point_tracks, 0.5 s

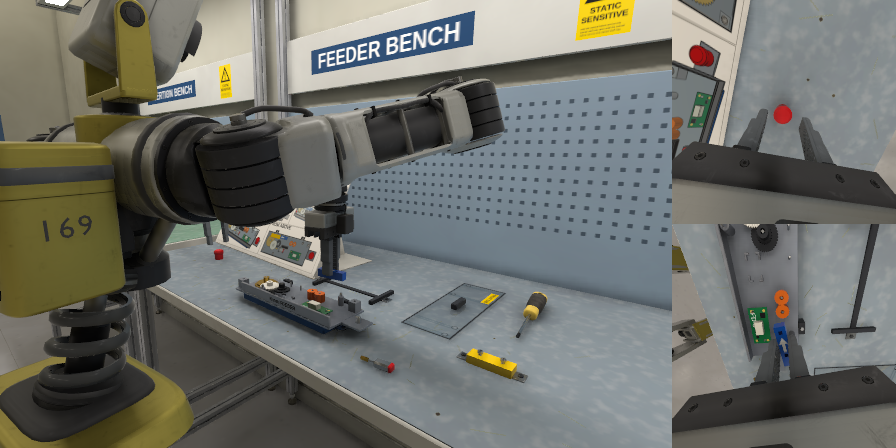R -11 89 759, 0 98 19, 54 -16 83, 13. L -372 50 1175, 13 99 8, -67 14 -73, 45. Base. Camera 343, 0 -98 -20
0: (329.4, 208.6, 0.736)
1: (325.1, 269.0, 0.745)
2: (334.0, 264.9, 0.772)
10: (211.2, 201.0, 1.165)
11: (207.5, 240.6, 1.151)
12: (226.0, 237.1, 1.198)
base: (0.000, 0.000, 0.000)

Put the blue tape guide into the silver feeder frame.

0: (294.9, 216.0, 0.830)
1: (292.7, 268.5, 0.846)
2: (299.2, 266.5, 0.861)
10: (211.1, 201.0, 1.165)
11: (207.4, 240.7, 1.151)
12: (226.0, 237.1, 1.198)
